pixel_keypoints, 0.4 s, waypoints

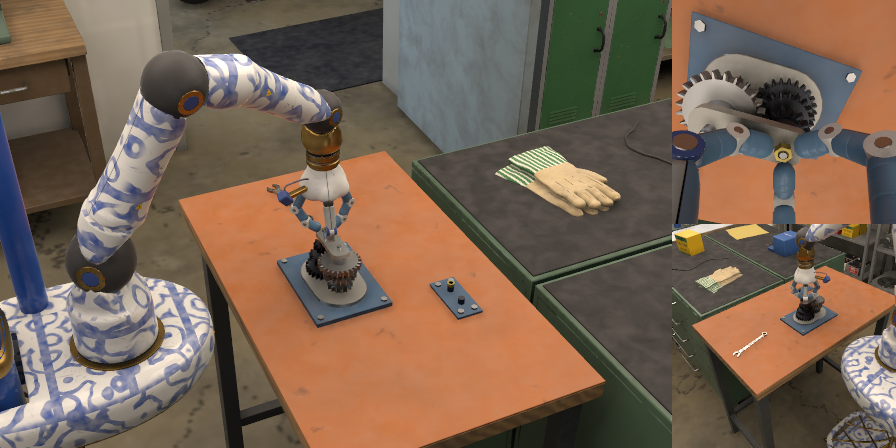R -18 15 1692, 3 82 57, -19 -55 81, 20, tips 0 -18 132, 15 9 132, -15 9 133. Base. Camera 1078, -2 -82 -57

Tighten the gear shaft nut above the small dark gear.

R487429501499515505478506496t500500500i500500500m500501500
